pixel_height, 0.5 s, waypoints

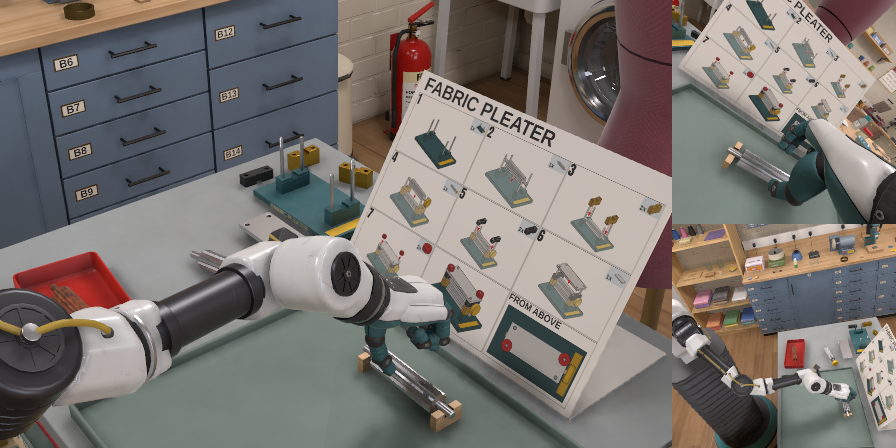R 82 712 882, 14 98 11, 79 -18 59, 46, tips 14 17 124, 24 77 125, 6 77 125, -10 40 66, -21 39 60. Base. Camera 786, 0 52 85, 100 0 0

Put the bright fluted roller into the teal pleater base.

R408373036500498500501t500500500r500500500l500500500 B500500500
